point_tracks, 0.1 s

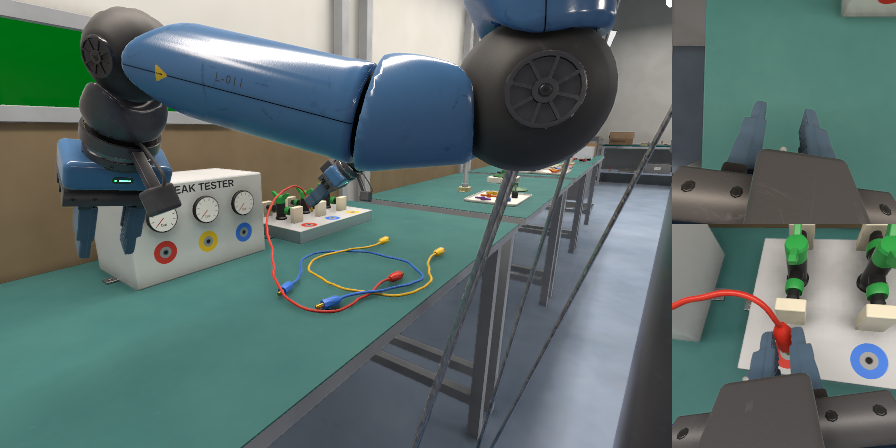R -61 -64 957, -68 56 47, 40 -25 88, 15. L -273 20 429, -43 75 51, 73 -5 69, 34. Base. Camera 1078, -1 -97 -25
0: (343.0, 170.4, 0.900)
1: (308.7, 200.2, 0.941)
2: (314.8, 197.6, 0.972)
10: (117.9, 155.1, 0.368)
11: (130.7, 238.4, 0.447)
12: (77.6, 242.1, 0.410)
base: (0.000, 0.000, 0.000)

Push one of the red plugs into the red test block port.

0: (343.7, 174.7, 0.904)
1: (310.2, 203.1, 0.950)
2: (313.7, 201.7, 0.968)
10: (117.7, 155.2, 0.368)
11: (130.6, 238.5, 0.447)
12: (77.4, 242.2, 0.410)
